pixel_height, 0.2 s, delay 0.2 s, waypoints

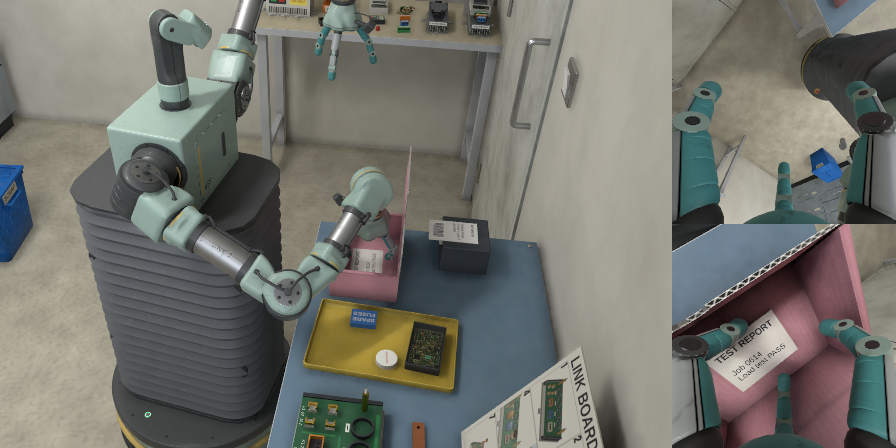R 106 1013 1212, 5 93 37, 91 -19 36, 90, tips 0 -54 147, 45 26 147, -46 27 147. L 31 703 1544, 0 100 0, -28 0 -96, 142, tips 0 82 147, 71 -41 147, -71 -41 147. Base. Camera 1055, 2 62 78, 100 -3 0

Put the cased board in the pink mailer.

R368227088500499501501t500501500i500500499m500500500 L340060351500500500500 B500500500
